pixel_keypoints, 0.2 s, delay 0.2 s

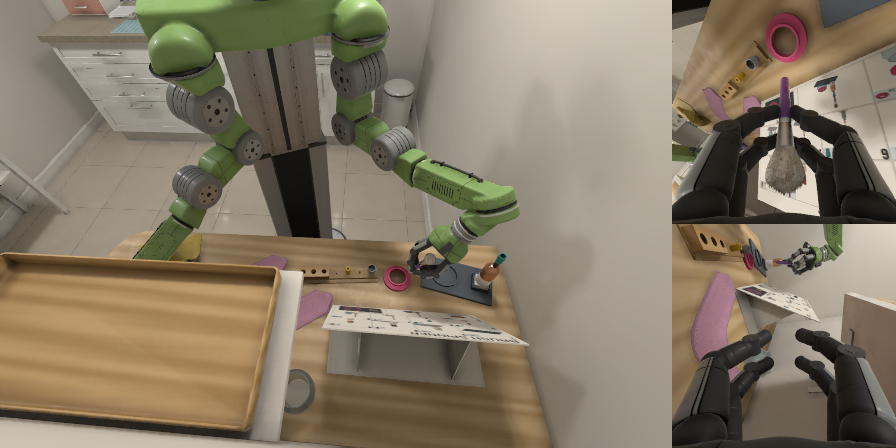R -288 198 774, 99 15 -4, 4 -47 -88, 25, tips 18 -21 146, 18 21 147, -18 21 147, -18 -21 146. L 216 114 789, -48 61 63, 68 71 -17, 7, tips 18 12 146, 18 -11 146, -18 -7 144, -18 3 144. Base. Camera 1706, -3 -59 -81

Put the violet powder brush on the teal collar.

R344602500391614496387609505t500501500i500501500m500500500r500501500 L658489455635549449628545444t500484493i500522489m500516492r500484491 B500500500
